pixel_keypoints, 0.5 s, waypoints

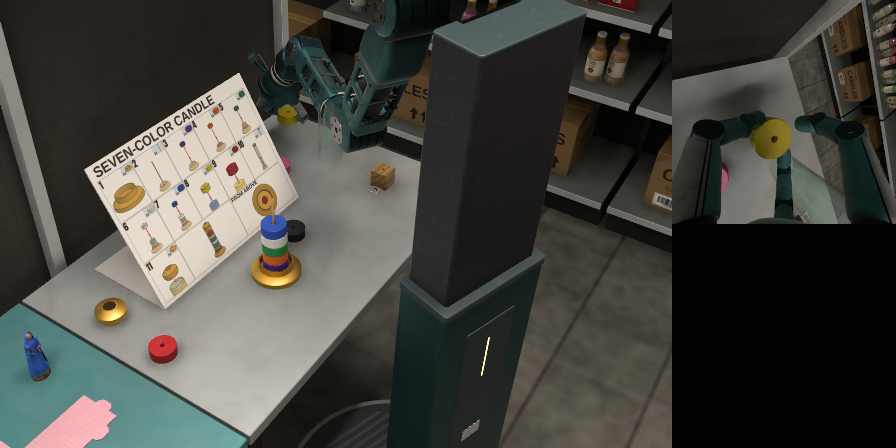R -109 -275 1900, 11 27 96, 97 -24 -4, 45, tips 0 -34 152, 20 12 149, -31 18 152. Base. Camera 1114, 1 -77 -64

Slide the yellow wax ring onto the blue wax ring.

R442277472439316474464308474t500502500i508505503m503499499 B500500500
